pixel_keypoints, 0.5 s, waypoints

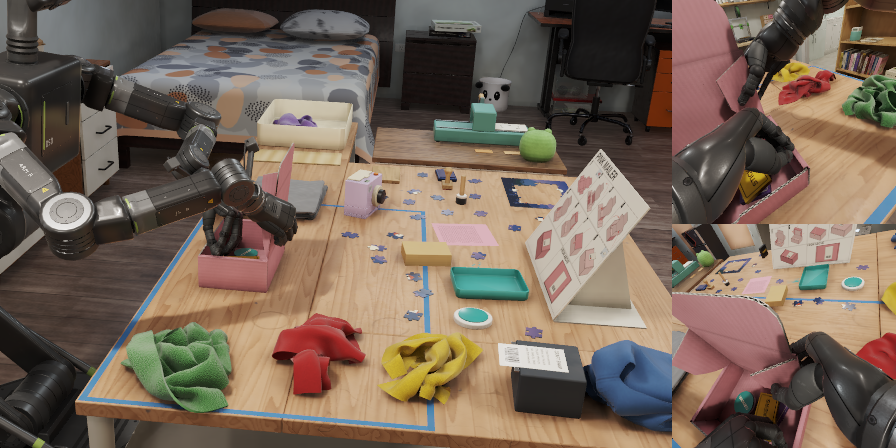R -137 0 1730, -21 34 92, 96 25 13, 22, tips 16 24 123, 21 59 123, 4 62 123, -13 63 122, -28 65 109. L -256 56 1736, -8 98 -17, -94 -2 34, 0, tips 14 -41 123, 22 -50 125, 4 -49 125, -13 -51 122, -28 -53 109. Base. Camera 1523, 4 -93 -37

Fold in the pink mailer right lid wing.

R445469499433498500441501498t501517497i499481495m500487499r500488500l500488500 L387465502376545504387546502t500498499i500501500m500500500r500500500l500499500 B500500500
